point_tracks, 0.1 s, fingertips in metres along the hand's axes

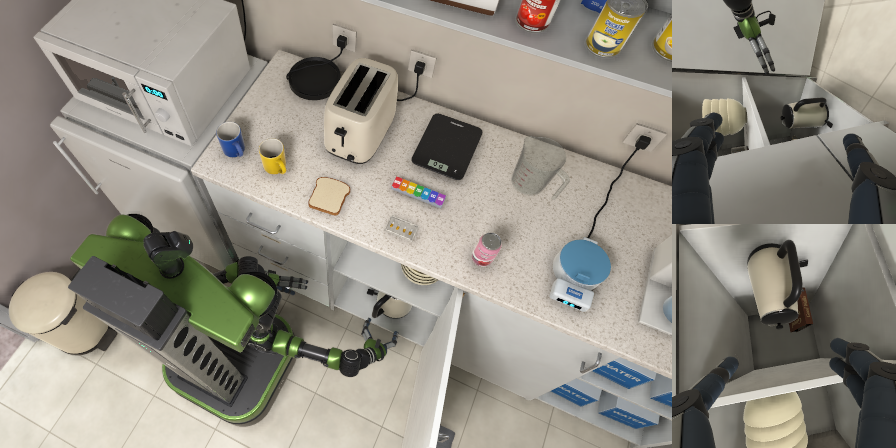R 182 417 2019, 29 -52 81, -93 -36 10, 100, tips 0 -59 145, 12 58 147, -12 58 147. L -153 257 2018, 91 29 30, -39 34 85, 126, tips 0 75 145, 12 -74 147, -12 -74 147. Camera 2430, -1 -47 -88
0: (373.9, 349.3, 1.922)
1: (394.9, 333.5, 2.013)
2: (366.6, 321.9, 2.025)
3 thumb: (0.000, -0.059, 0.145)
4 index: (0.012, 0.058, 0.147)
5 middle: (-0.012, 0.058, 0.147)
10: (268.1, 279.7, 1.982)
11: (290.8, 291.7, 2.080)
12: (302.9, 283.2, 1.955)
13 thumb: (0.000, 0.075, 0.145)
14 index: (0.012, -0.074, 0.147)
15 middle: (-0.012, -0.074, 0.147)

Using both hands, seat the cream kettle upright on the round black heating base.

0: (373.4, 351.0, 1.944)
1: (394.2, 335.3, 2.035)
2: (366.3, 323.9, 2.047)
3 thumb: (0.000, -0.059, 0.146)
10: (269.0, 282.1, 2.004)
11: (291.4, 293.8, 2.103)
12: (303.4, 285.6, 1.978)
